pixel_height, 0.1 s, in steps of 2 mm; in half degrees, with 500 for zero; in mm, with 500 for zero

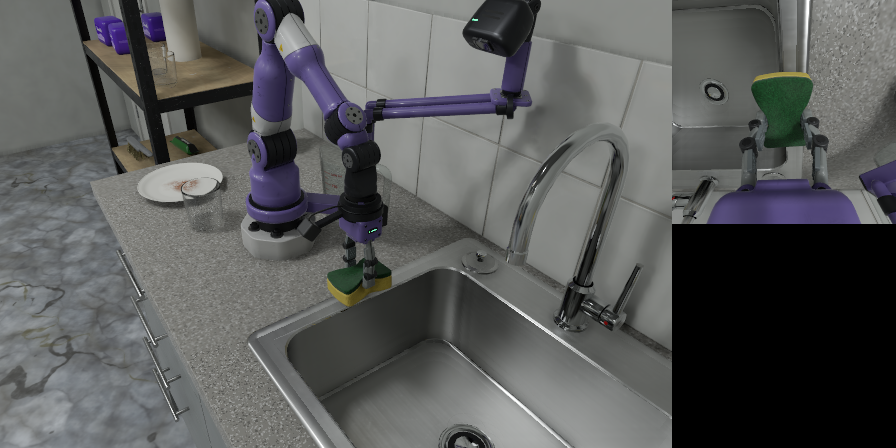R 34 515 656, 0 100 -1, -55 1 83, 39. Camera 1491, -1 54 84, 100 1 0

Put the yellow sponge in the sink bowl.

R358264481501500500499
